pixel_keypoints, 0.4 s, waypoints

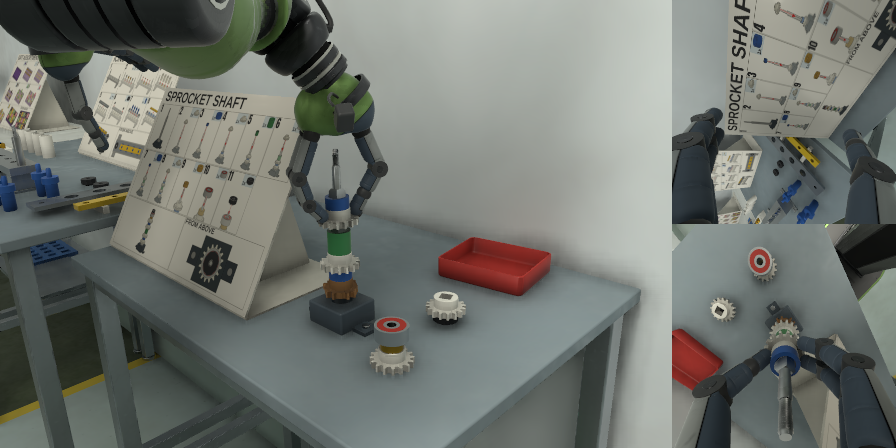R 3 -22 688, 4 95 32, -97 11 -21, 27, tips 0 -21 145, 12 23 147, -12 24 147. L -319 -184 866, 37 48 79, -32 87 -37, 126, tips 0 75 145, 12 -74 147, -12 -74 147. Base. Camera 350, -4 -95 -32

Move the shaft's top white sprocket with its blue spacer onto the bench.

R493203457511367458485370462t500530485i500475490m500475490 L229229500 B500500500
